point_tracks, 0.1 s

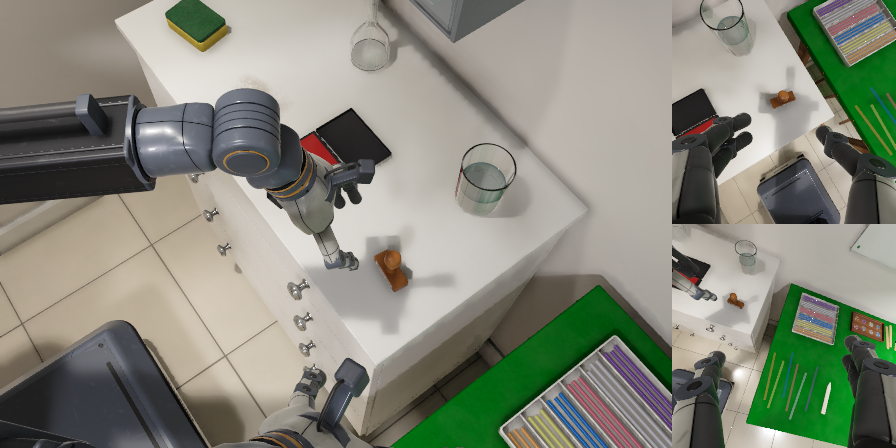R 38 176 594, 48 4 87, 79 41 -45, 126, tips 0 -75 146, 12 74 147, -12 74 147. L 14 6 844, 41 38 83, 5 90 -44, 70, tips 0 44 145, 12 -43 146, -12 -43 146. Camera 929, 0 -44 -90
0: (308.2, 459.2, 0.489)
1: (314.2, 379.8, 0.627)
2: (450.2, 469.8, 0.561)
3: (0.000, -0.075, 0.146)
4: (0.012, 0.074, 0.147)
5: (-0.012, 0.074, 0.147)
10: (304.0, 187.5, 0.744)
11: (348.7, 261.0, 0.824)
12: (344.4, 196.2, 0.863)
13: (0.000, 0.044, 0.145)
14: (0.012, -0.043, 0.146)
15: (-0.012, -0.043, 0.146)

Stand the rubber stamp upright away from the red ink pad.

done
